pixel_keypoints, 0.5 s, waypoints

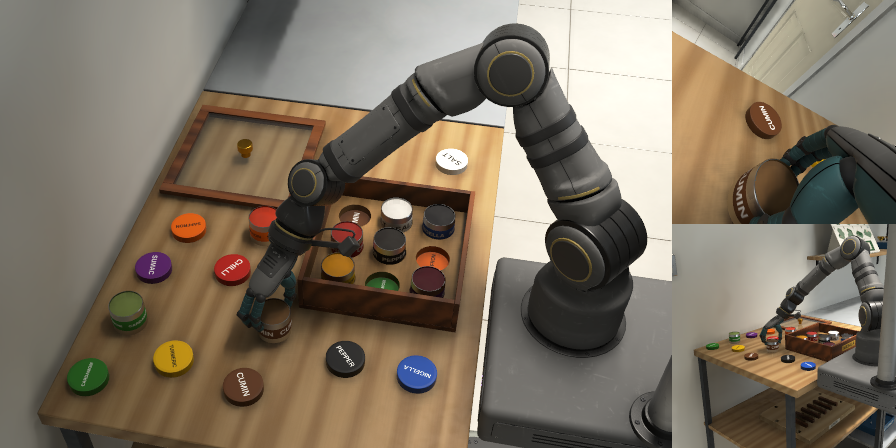R -94 133 1299, 1 70 72, -73 49 -48, 45, tips 12 9 104, 17 67 105, 4 67 105. Base. Camera 1887, -1 -70 -72

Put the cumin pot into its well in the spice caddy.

R443462472460538471434565476t501522496i499485497m500493498 B501500501
